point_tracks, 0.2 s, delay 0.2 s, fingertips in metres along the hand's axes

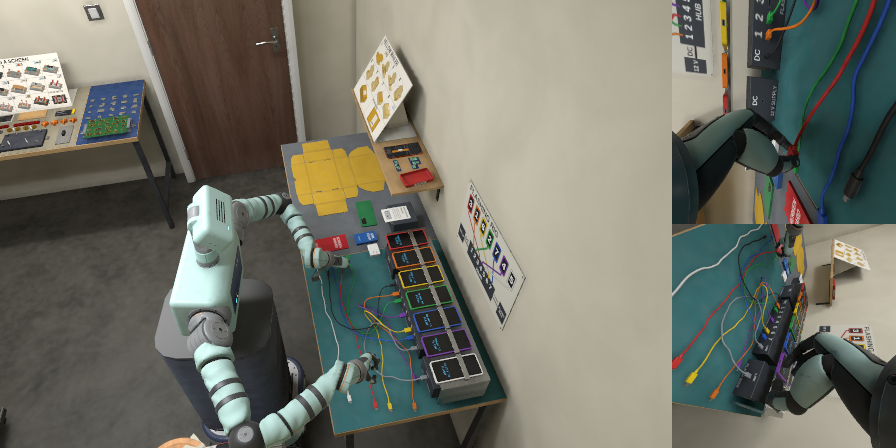R 126 454 1481, 59 61 53, 19 -74 65, 11, tips 15 23 91, 14 56 92, 6 37 63. L 26 166 1985, 7 15 99, -100 0 7, 4, tips 12 -27 105, 13 -51 105, 5 -37 54. Base. Camera 1635, -3 -67 -75
0: (354.0, 353.4, 1.418)
1: (375.8, 376.7, 1.472)
2: (377.1, 367.3, 1.491)
3 thumb: (0.015, 0.023, 0.091)
4 index: (0.014, 0.056, 0.092)
5 middle: (0.006, 0.037, 0.063)
10: (339.7, 261.7, 1.866)
11: (338.4, 263.8, 1.985)
12: (344.2, 263.8, 1.984)
13 thumb: (0.012, -0.027, 0.105)
14 index: (0.013, -0.051, 0.105)
15 middle: (0.005, -0.037, 0.054)
base: (0.000, 0.000, 0.000)

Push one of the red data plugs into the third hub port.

0: (354.0, 353.4, 1.418)
1: (375.8, 376.6, 1.472)
2: (377.1, 367.2, 1.491)
3 thumb: (0.014, 0.023, 0.091)
4 index: (0.014, 0.055, 0.091)
10: (335.9, 256.3, 1.823)
11: (339.6, 258.8, 1.941)
12: (344.4, 259.9, 1.936)
13 thumb: (0.015, -0.042, 0.099)
14 index: (0.015, -0.038, 0.101)
15 middle: (0.005, -0.038, 0.053)
